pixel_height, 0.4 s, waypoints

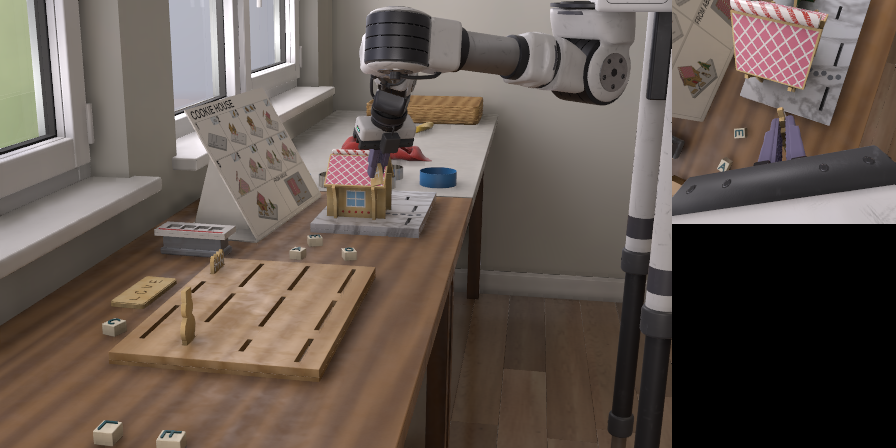R 79 367 1775, -15 88 44, 95 1 31, 7. Base. Camera 511, 0 26 97, 100 0 0

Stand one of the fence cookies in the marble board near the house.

R393167141512535502501
